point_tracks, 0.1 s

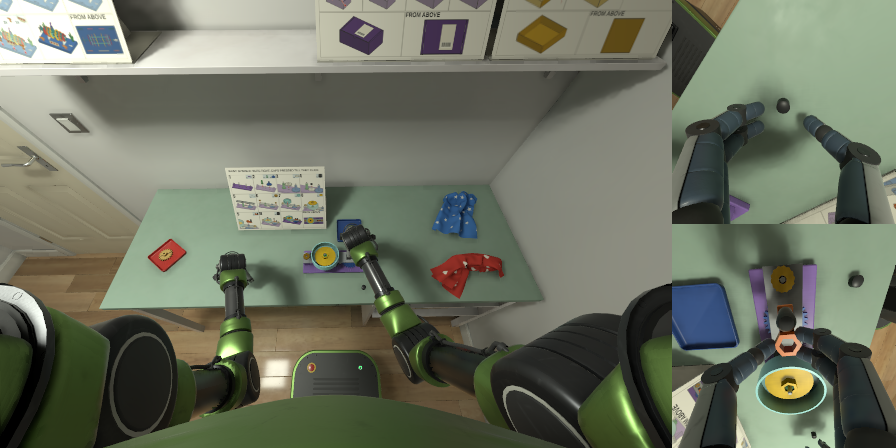R 59 108 982, -1 54 84, 4 84 -54, 19, tips 0 -17 145, 12 20 146, -12 19 146. L -377 209 991, 0 54 84, -65 -64 41, 43, tips 0 30 146, 12 -29 147, -12 -29 147. Base. Head 0 57. Camera 1795, 0 -54 -84
0: (351.4, 234.8, 0.880)
1: (349.2, 245.1, 0.992)
2: (349.9, 253.9, 0.971)
3: (0.000, -0.017, 0.145)
4: (0.012, 0.020, 0.146)
5: (-0.012, 0.019, 0.146)
10: (232.9, 262.0, 0.890)
11: (239.6, 268.4, 1.004)
12: (247.1, 279.5, 0.978)
13: (0.000, 0.030, 0.146)
14: (0.012, -0.029, 0.147)
15: (-0.012, -0.029, 0.147)
base: (0.000, 0.000, 0.000)
head: (0.001, 1.000)

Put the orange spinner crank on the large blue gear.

0: (351.1, 237.1, 0.898)
1: (349.0, 248.6, 1.006)
2: (349.5, 253.9, 0.992)
3: (0.000, -0.008, 0.142)
4: (0.012, 0.012, 0.144)
5: (-0.012, 0.011, 0.143)
10: (232.9, 262.0, 0.891)
11: (239.6, 268.4, 1.004)
12: (247.2, 279.5, 0.978)
13: (0.000, 0.031, 0.146)
14: (0.012, -0.030, 0.147)
15: (-0.012, -0.030, 0.147)
